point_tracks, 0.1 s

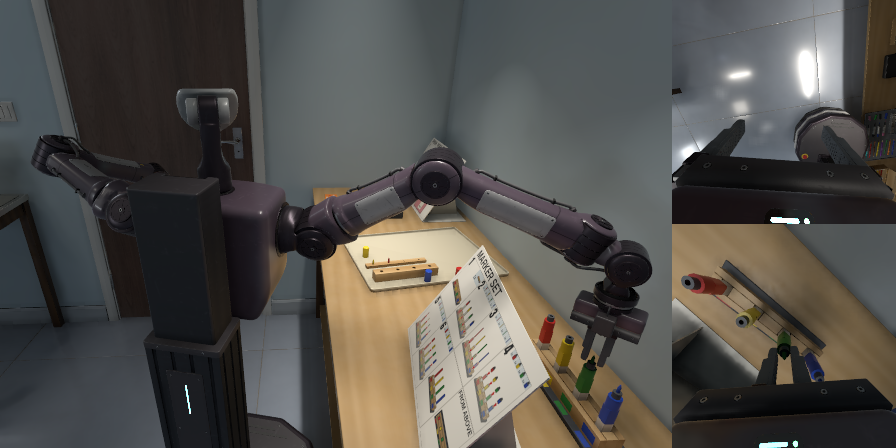R 506 259 814, -2 91 41, 75 29 -60, 18. L -591 101 1446, -3 91 41, 99 9 -14, 110. Base. Camera 706, 2 -91 -41
0: (611.0, 304.1, 0.765)
1: (582.3, 350.6, 0.825)
2: (603.8, 359.7, 0.803)
10: (160.2, 220.4, 1.396)
11: (182.7, 253.8, 1.436)
12: (148.1, 250.1, 1.455)
base: (0.000, 0.000, 0.000)

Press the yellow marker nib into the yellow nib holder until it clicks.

0: (611.7, 302.5, 0.763)
1: (583.0, 349.3, 0.823)
2: (604.5, 358.4, 0.801)
10: (160.1, 220.5, 1.396)
11: (182.7, 253.8, 1.436)
12: (148.0, 250.1, 1.455)
